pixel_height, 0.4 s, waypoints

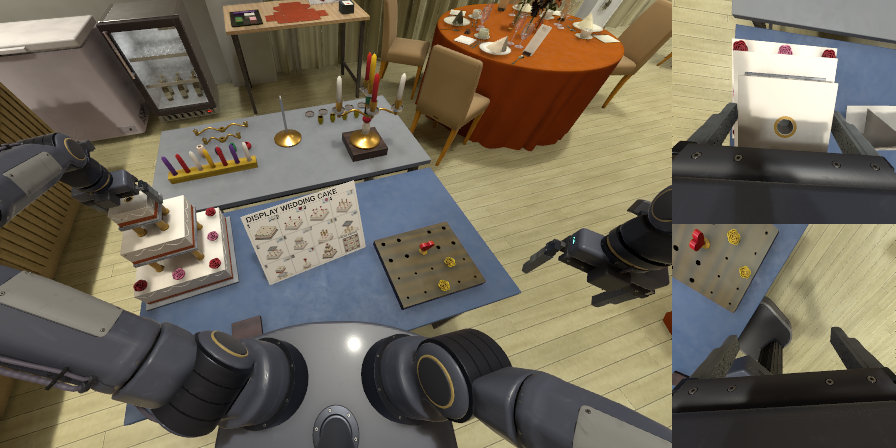R 434 449 168, 0 100 0, 83 0 -55, 110. L -548 523 416, -8 97 24, 94 0 33, 110. Base. Head -1 56. Camera 828, 0 83 56, 100 0 0

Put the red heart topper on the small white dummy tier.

R562282379500500500500 L123193351500500500500
